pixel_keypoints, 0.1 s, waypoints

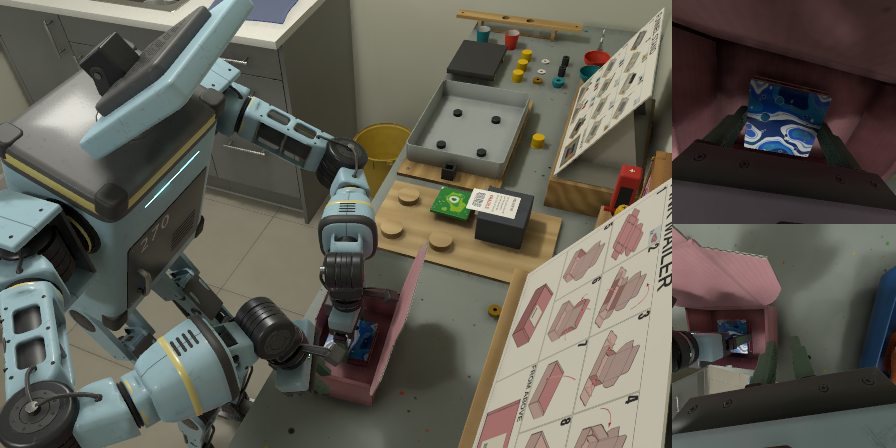R -23 267 1038, 39 55 73, -8 82 -57, 20. L 31 235 1263, 7 72 69, -31 68 -67, 94. Base. Camera 1085, -7 -71 -70

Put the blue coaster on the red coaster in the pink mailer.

R455688501487713501485747501 L511612500505704496522630504 B500500500
